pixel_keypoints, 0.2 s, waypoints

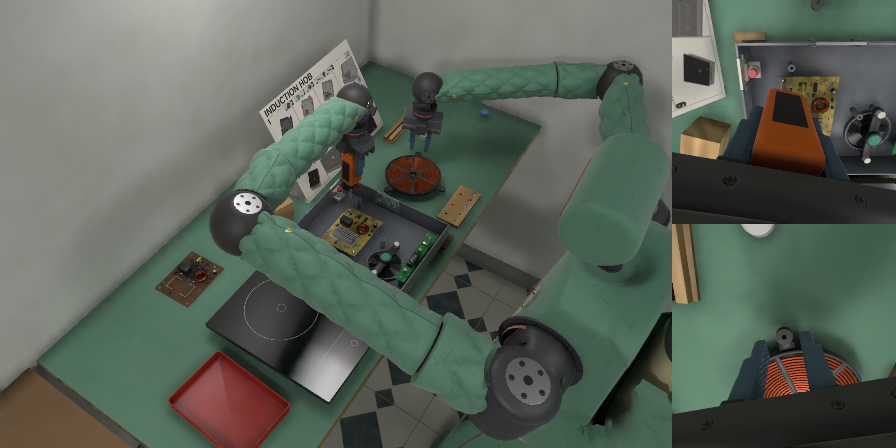R 250 -234 1851, -1 67 75, 97 19 -16, 32. L 41 -149 1612, -1 67 74, 68 55 -49, 42. Base. Camera 1289, 0 -66 -75

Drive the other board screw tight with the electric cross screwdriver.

R586335501 L516359500522420502508406498 B500500500
